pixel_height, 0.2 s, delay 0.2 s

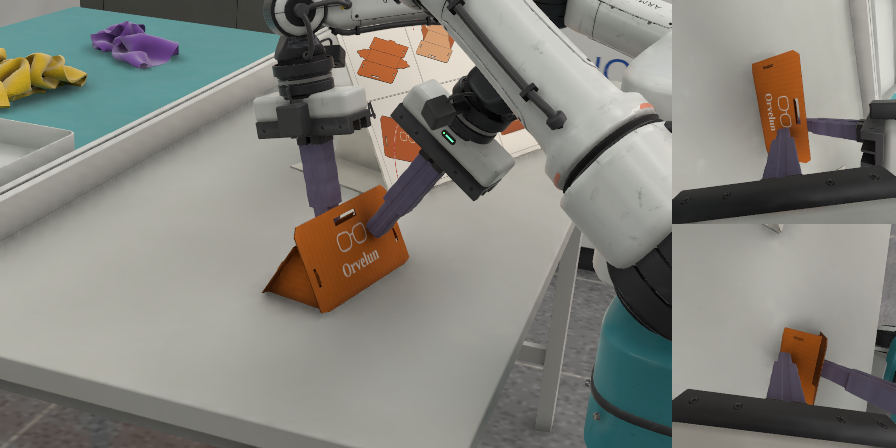R 21 482 1168, 21 97 -14, 81 -26 -52, 0. L 78 454 1132, -47 83 30, -70 -55 44, 0. Base. Camera 515, 2 37 93, 100 -6 0

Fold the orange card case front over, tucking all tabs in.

R329231032 L374224057501500502500
